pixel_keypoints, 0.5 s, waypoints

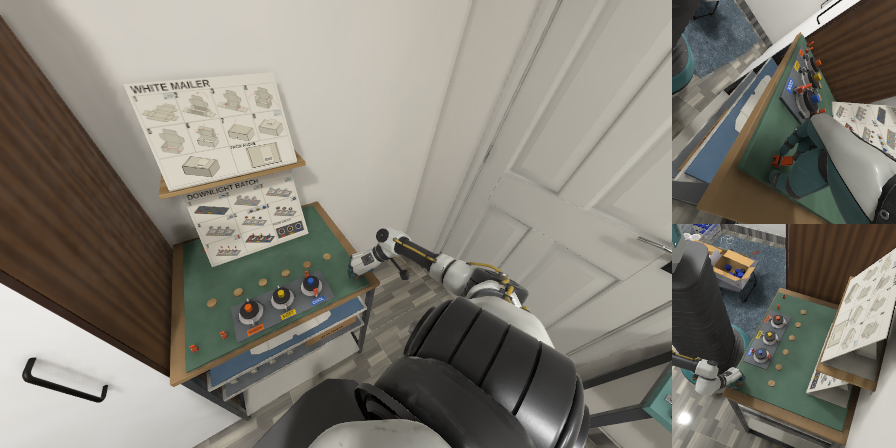R 81 195 864, -18 50 85, -92 23 -33, 14, tips 15 26 124, 15 67 125, 7 44 74, -10 40 66, -22 39 59. Base. Head -43 42. Camera 753, 0 -74 -67

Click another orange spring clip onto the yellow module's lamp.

R529558500523573498517575502t500507500i500495501m500500500r500500500l500500500 B500500500
